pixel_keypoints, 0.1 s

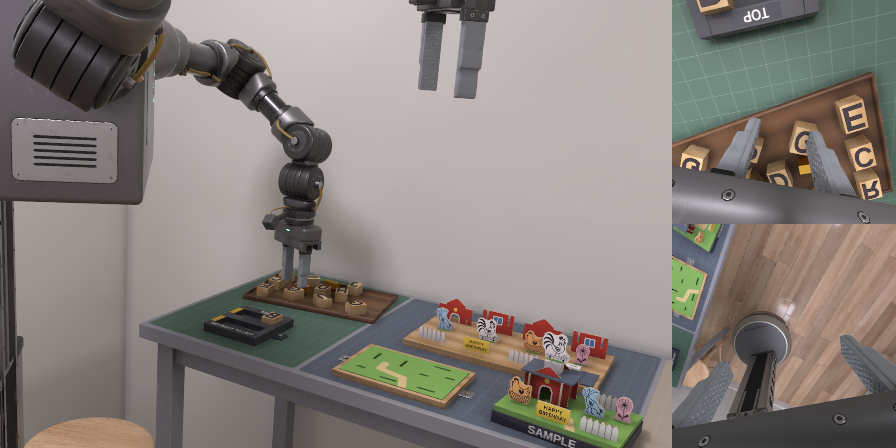R 116 -150 808, -7 97 23, 19 24 -95, 110. L -87 115 1618, -8 97 22, -59 -22 78, 48. Base. Camera 548, 7 -97 -23

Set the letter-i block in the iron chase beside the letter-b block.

R621125500 L470489533453564526479572541 B500500500
